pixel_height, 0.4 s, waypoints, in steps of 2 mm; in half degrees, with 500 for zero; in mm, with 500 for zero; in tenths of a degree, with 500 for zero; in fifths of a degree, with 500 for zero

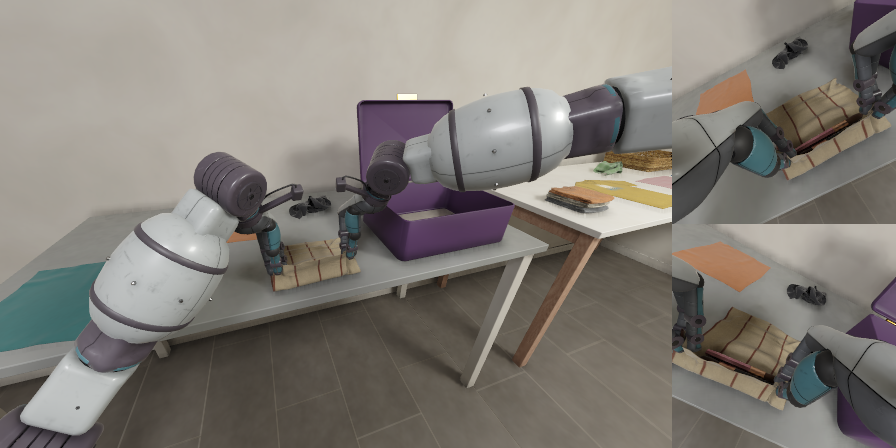R 32 357 530, -9 98 -20, -29 17 94, 0, tips 20 47 153, 31 61 154, 6 60 153. L -140 358 462, 18 98 -12, 29 -17 -94, 0, tips 21 -55 152, 37 -63 155, 5 -62 154. Base. Head -16 28. Camera 1215, 0 47 88, 100 0 0

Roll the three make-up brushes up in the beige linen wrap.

R345249424480500494501t502513496i499491497m501499499 L275264424479500493500t504476490i492518492m501506497
